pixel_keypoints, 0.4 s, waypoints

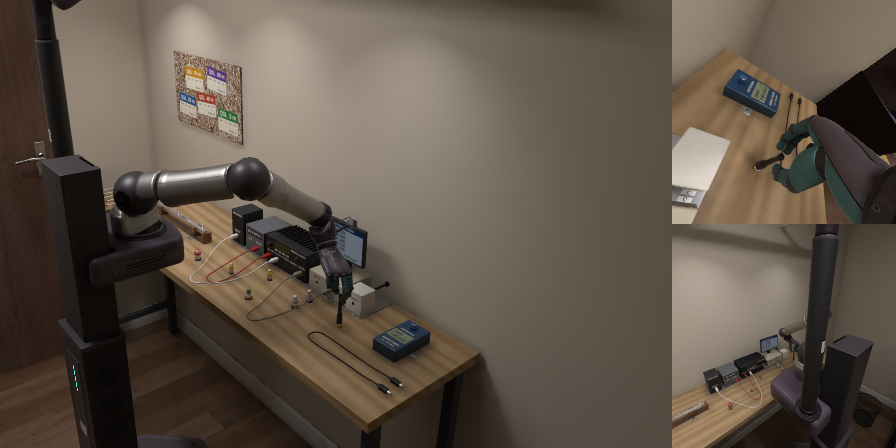R 11 200 1707, -3 92 40, 50 36 -79, 21, tips 15 30 123, 23 66 125, 7 67 125, -10 40 65, -21 39 59. Base. Camera 969, 4 -92 -40

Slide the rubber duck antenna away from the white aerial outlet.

R504551503498601505508613501t500495502i501500500m500500500r500500501l500500500 B500500500
